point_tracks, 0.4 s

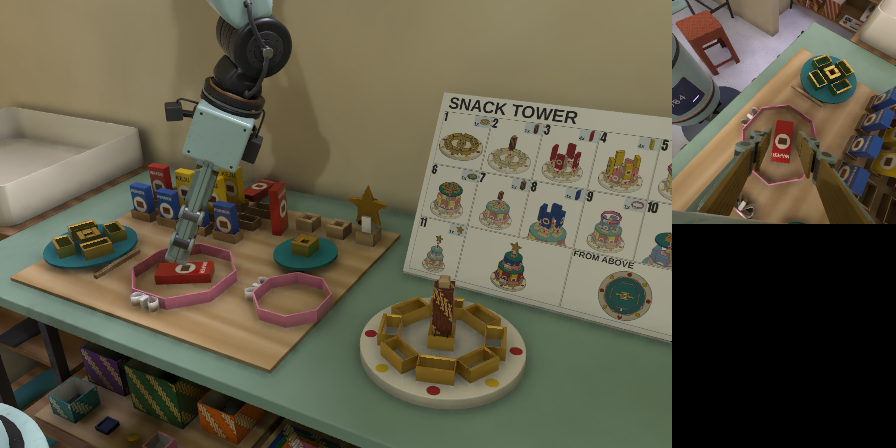R -243 25 1015, -38 83 42, -1 -45 89, 50. Camera 551, -4 -89 -45
0: (205.3, 174.1, 0.965)
1: (178.3, 249.3, 0.984)
2: (187.2, 228.4, 1.046)

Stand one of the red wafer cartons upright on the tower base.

0: (236.4, 186.7, 0.975)
1: (187.5, 249.8, 0.985)
2: (195.5, 229.8, 1.045)
